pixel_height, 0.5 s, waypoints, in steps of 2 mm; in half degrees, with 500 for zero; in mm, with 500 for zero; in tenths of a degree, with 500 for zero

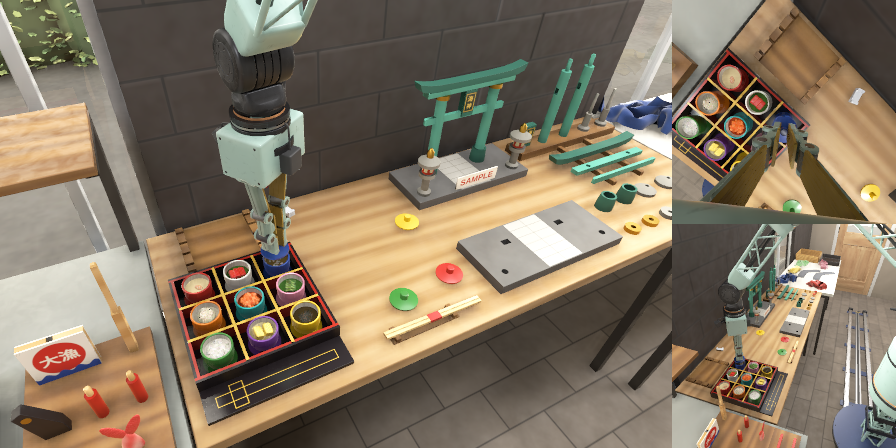R -109 571 612, 0 100 0, 49 0 87, 13. Base. Camera 1468, 1 66 75, 100 -1 0

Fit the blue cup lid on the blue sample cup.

R274243441500500500495 B500500500
